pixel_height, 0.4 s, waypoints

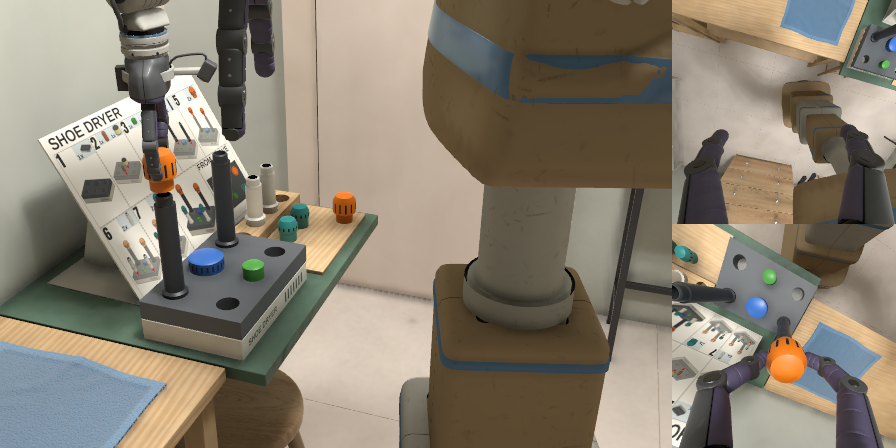R -241 388 950, 0 100 0, 7 0 -100, 36, tips 0 -24 144, 0 28 146. L -65 164 550, 0 100 0, 6 0 100, 126, tips 0 75 146, 0 -74 147. Base. Camera 666, 0 45 89, 100 1 0

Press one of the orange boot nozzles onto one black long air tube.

R160164272500500500485t500543473i500438450
